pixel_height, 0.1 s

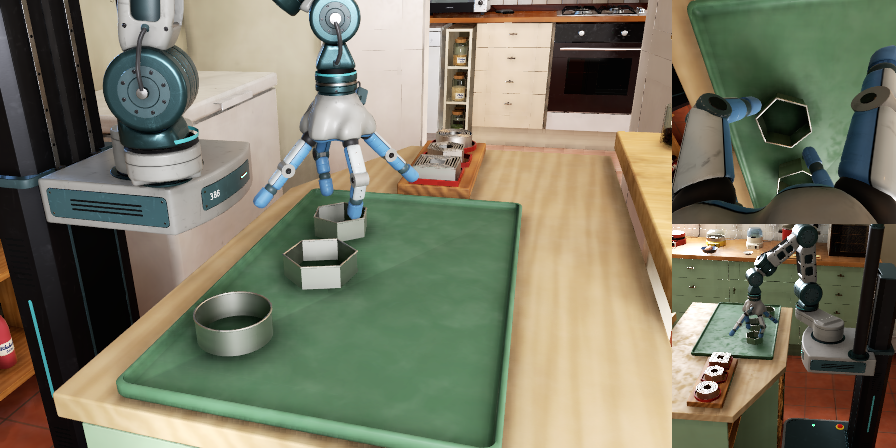R -4 318 888, 0 100 0, 39 0 -92, 86, tips 0 -53 157, 124 0 138, 0 53 158, -124 0 139. Base. Camera 383, -1 38 93, 100 3 0

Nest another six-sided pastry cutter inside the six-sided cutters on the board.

R339202055500500500501t500500500i500500500m500501500r500500500 B500500500
